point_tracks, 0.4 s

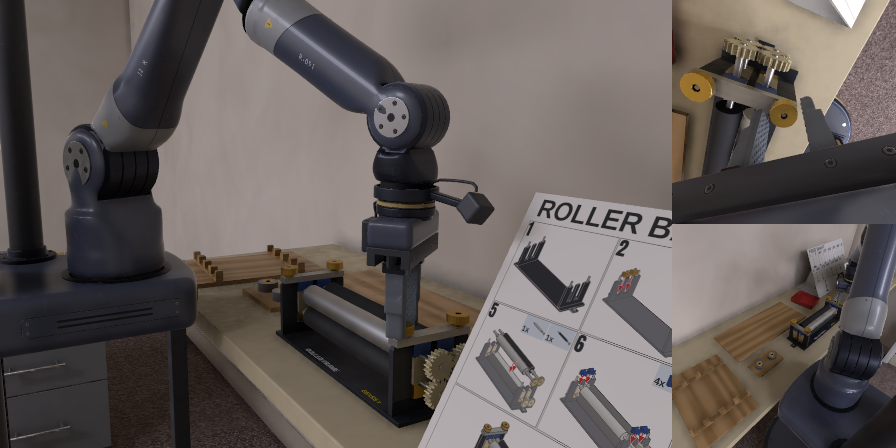R 74 108 674, -1 98 18, -41 16 -90, 35. Base. Camera 337, 0 -99 -17
0: (404.6, 213.6, 0.653)
1: (408.8, 312.7, 0.699)
2: (393.4, 327.8, 0.649)
base: (0.000, 0.000, 0.000)

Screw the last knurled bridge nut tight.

0: (401.3, 143.7, 0.644)
1: (409.2, 246.8, 0.701)
2: (386.2, 261.8, 0.629)
